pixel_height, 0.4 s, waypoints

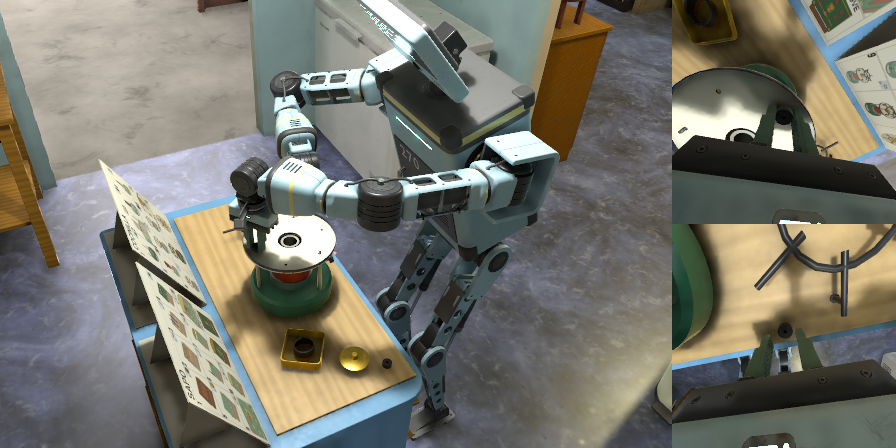R -65 1190 1421, 0 100 -1, -45 0 89, 33. L -176 1042 1161, 0 100 0, -89 0 46, 23. Base. Camera 1247, 1 64 77, 100 -2 0

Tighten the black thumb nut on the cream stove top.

R304223057 L255244205500599500477
